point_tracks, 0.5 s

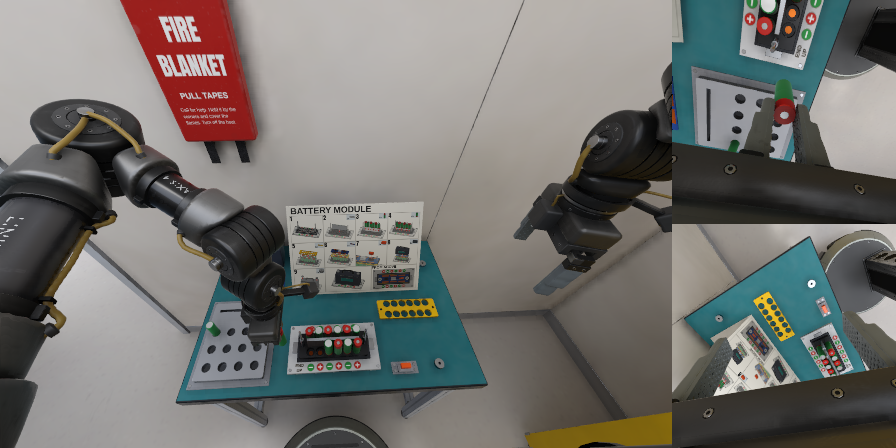R 344 60 415, 0 71 70, -25 68 -69, 110. L -129 233 517, -1 71 70, 5 70 -71, 20. Base. Head -2 45. Camera 710, 0 -71 -70
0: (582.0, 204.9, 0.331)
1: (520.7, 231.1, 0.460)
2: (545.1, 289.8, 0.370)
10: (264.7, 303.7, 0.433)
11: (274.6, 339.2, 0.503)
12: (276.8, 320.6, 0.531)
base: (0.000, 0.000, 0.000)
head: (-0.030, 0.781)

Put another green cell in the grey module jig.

0: (582.3, 204.8, 0.330)
1: (520.7, 231.1, 0.459)
2: (545.2, 289.8, 0.370)
10: (311.3, 303.4, 0.455)
11: (314.8, 335.0, 0.529)
12: (314.9, 321.8, 0.550)
